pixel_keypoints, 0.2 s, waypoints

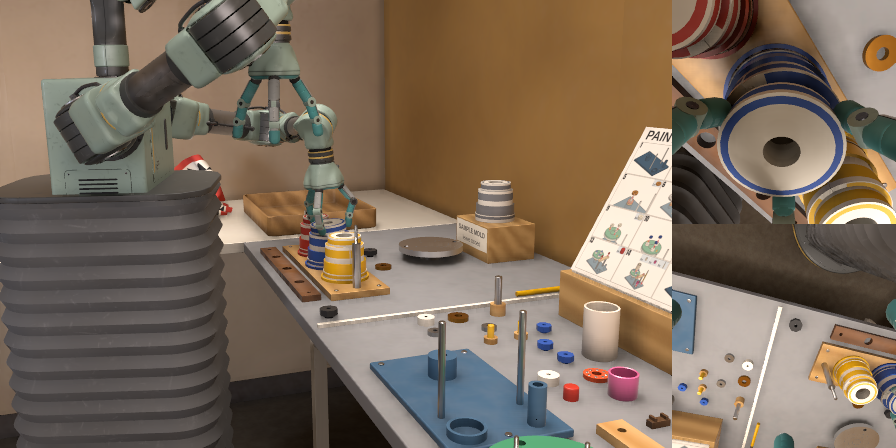R -102 -159 1238, 2 98 21, -4 -21 98, 142, tips 0 -82 147, 71 41 147, -71 41 147. L -17 1 1701, 11 97 23, 97 -15 19, 77, tips 0 46 146, 42 -24 147, -40 -23 146. Base. Camera 473, -2 -98 -21

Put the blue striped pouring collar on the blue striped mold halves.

R438255500438367500442356500i500500500 L490426501509499500475503501t500488498i481510496m518508496 B500500500
